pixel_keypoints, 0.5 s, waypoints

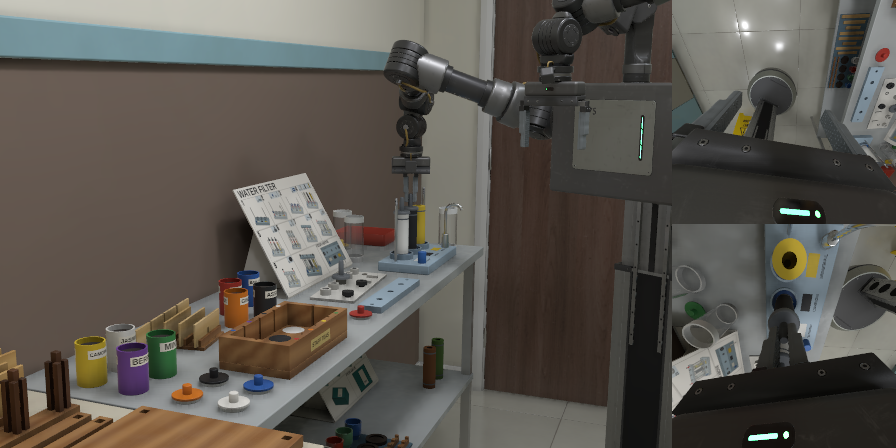R 219 -77 2409, 0 99 17, 99 2 -10, 12. L 438 -165 1656, 0 99 17, -79 -10 61, 110. Base. Camera 528, 0 -99 -17

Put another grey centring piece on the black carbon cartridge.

R574399500565459500581460499 L716287500 B500500500
